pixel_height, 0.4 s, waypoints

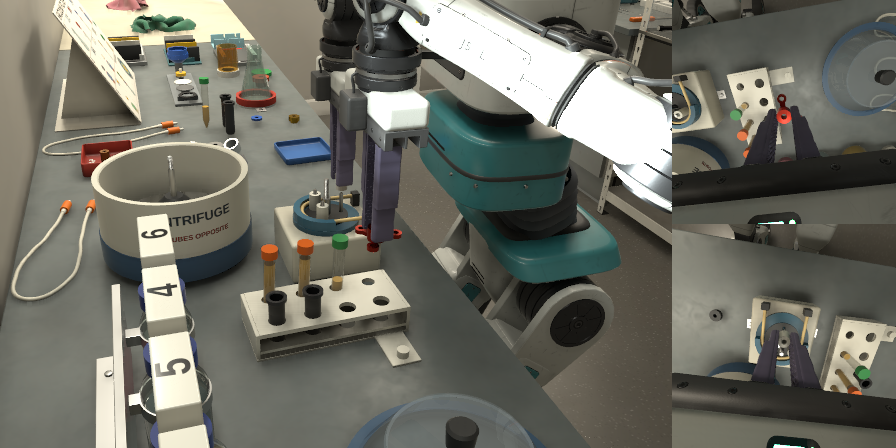R 16 421 919, 0 100 0, 30 0 -95, 16. L 54 368 669, 0 100 0, 29 0 -96, 21. Base. Camera 563, 1 48 88, 100 -2 0

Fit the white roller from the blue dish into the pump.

R340179133500501501492 L377223195500499500489 B500500500
